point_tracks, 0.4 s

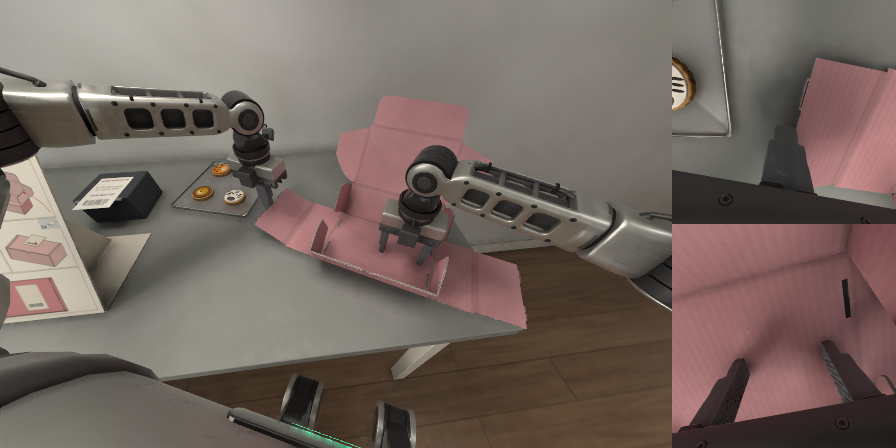R 143 62 489, 0 67 74, 92 29 -27, 72. L -168 -54 549, -1 68 74, 93 29 -25, 0. Base. Head 15 48. Camera 417, 0 -68 -74
0: (414.7, 212.5, 0.400)
1: (379.9, 244.7, 0.501)
2: (421.7, 258.4, 0.477)
10: (254.0, 157.3, 0.461)
11: (270.1, 202.0, 0.547)
12: (263.1, 199.9, 0.552)
base: (0.000, 0.000, 0.000)
head: (0.258, 0.830)

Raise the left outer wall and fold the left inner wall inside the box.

0: (413.7, 216.2, 0.408)
1: (379.7, 247.4, 0.509)
2: (420.9, 261.0, 0.484)
10: (274.3, 151.6, 0.430)
11: (288.4, 200.0, 0.516)
12: (280.9, 197.8, 0.521)
